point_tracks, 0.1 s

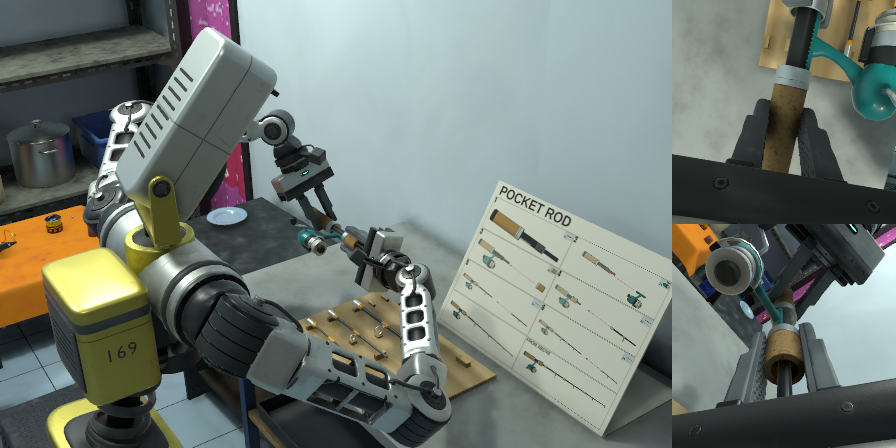R 27 30 1649, -54 -37 76, 26 -93 -27, 26. L -24 -7 1717, 44 87 23, -80 49 -34, 25. Base. Camera 936, -3 -89 -45
0: (385.4, 264.0, 1.558)
1: (345.9, 249.9, 1.655)
2: (352.3, 227.6, 1.643)
10: (296.2, 166.4, 1.690)
11: (314.0, 225.0, 1.710)
12: (332.0, 214.0, 1.725)
base: (0.000, 0.000, 0.000)

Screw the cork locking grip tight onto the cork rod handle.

0: (385.3, 263.9, 1.557)
1: (346.2, 248.1, 1.654)
2: (351.8, 229.2, 1.643)
10: (295.8, 166.0, 1.690)
11: (318.7, 221.6, 1.713)
12: (326.9, 216.6, 1.720)
